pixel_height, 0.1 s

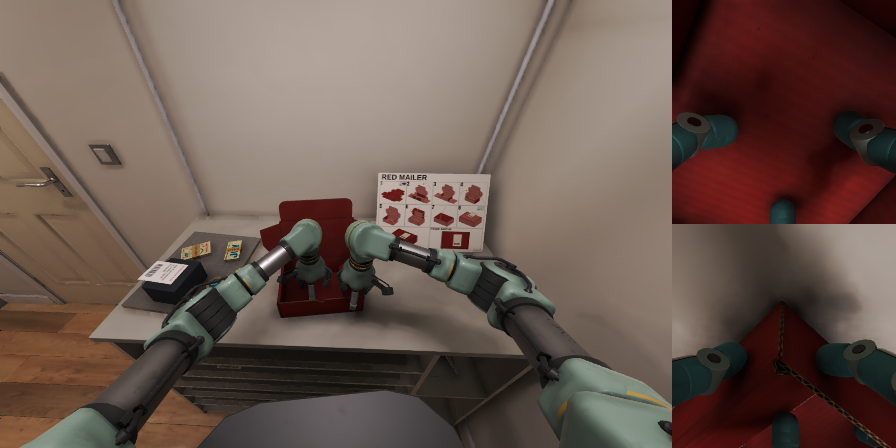R 54 576 401, -5 100 7, -94 -2 -33, 50, tips 0 -34 146, 27 15 145, -29 18 146. L -75 617 446, 1 100 1, -90 0 43, 68, tips 0 42 147, 33 -21 146, -38 -23 147. Base. Camera 634, 0 61 79, 100 0 0

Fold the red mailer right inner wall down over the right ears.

R355293050499477493470t500515495i484490493m516489493 L312292005499501501506t500500500i507500502m499496501
